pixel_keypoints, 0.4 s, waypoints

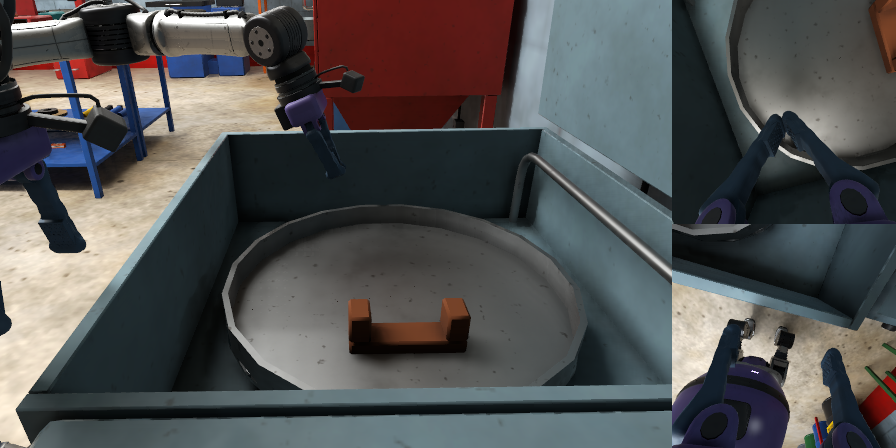R -248 41 384, 1 89 45, 1 45 -89, 100. L -2 -88 740, 39 84 38, -9 44 -89, 0. Camera 1169, -1 -89 -45

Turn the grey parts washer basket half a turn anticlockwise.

R146358500 L509393532554486515554477515
